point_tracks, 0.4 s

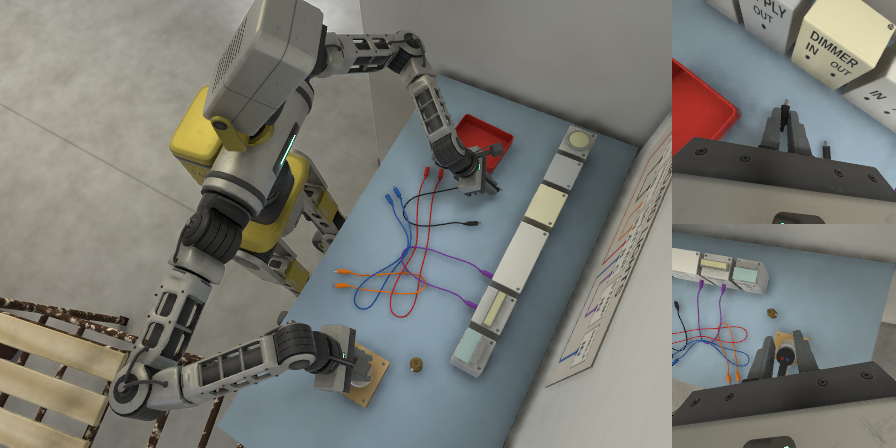R 54 274 979, 57 37 73, -12 92 -37, 27. L 402 -94 1324, 68 37 64, -15 92 -37, 11. Base. Camera 1274, -14 -39 -91
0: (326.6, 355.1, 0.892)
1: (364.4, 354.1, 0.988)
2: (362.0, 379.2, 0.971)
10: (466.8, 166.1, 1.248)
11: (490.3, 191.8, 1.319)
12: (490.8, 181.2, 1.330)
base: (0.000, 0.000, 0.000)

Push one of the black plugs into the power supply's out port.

0: (326.7, 355.0, 0.892)
1: (364.5, 354.0, 0.988)
2: (362.1, 379.1, 0.971)
10: (493.6, 137.3, 1.252)
11: (513.4, 168.8, 1.319)
12: (515.7, 162.4, 1.325)
